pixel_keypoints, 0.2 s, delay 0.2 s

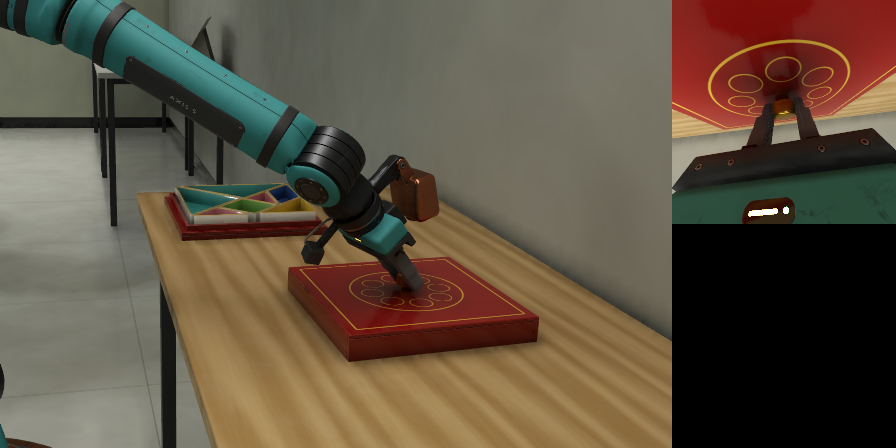R 101 76 1246, 51 67 54, -53 -25 81, 29. Camera 458, 4 -96 -27

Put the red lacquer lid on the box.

R523441502568530511560525492
